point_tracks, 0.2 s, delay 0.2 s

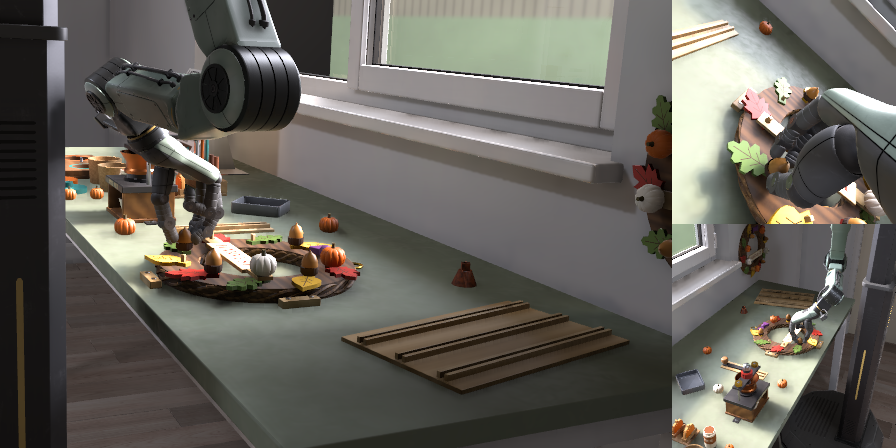R -244 13 1456, -6 98 19, 86 -5 52, 16, tips 20 36 149, 31 72 150, 8 72 150, -14 50 72. Base. Camera 380, 5 -98 -20
0: (185.6, 157.2, 1.432)
1: (172.8, 231.7, 1.446)
2: (194.1, 230.5, 1.465)
3: (0.020, 0.036, 0.149)
4: (0.031, 0.072, 0.150)
5: (0.008, 0.072, 0.150)
6: (-0.014, 0.050, 0.072)
base: (0.000, 0.000, 0.000)

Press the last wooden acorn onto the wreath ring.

0: (185.2, 158.0, 1.433)
1: (171.7, 232.5, 1.446)
2: (194.8, 231.2, 1.466)
3: (0.020, 0.035, 0.149)
4: (0.031, 0.073, 0.150)
5: (0.008, 0.074, 0.150)
6: (-0.014, 0.050, 0.069)
